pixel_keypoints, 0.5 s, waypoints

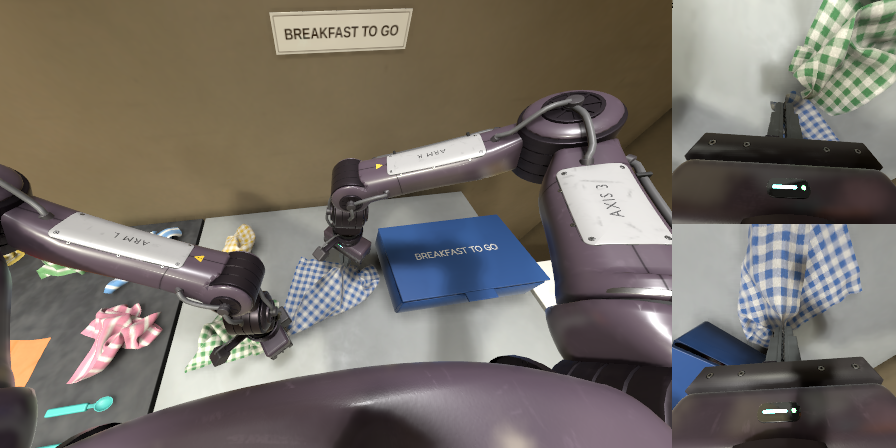R 26 103 627, 0 62 79, -78 -49 38, 2. L -137 272 549, 4 59 81, -59 -64 50, 2. Base. Head -8 52. Camera 667, 0 -61 -79

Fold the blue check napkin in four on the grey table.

R520494412519540427515534425 L416621413435632438440649429 B500500500
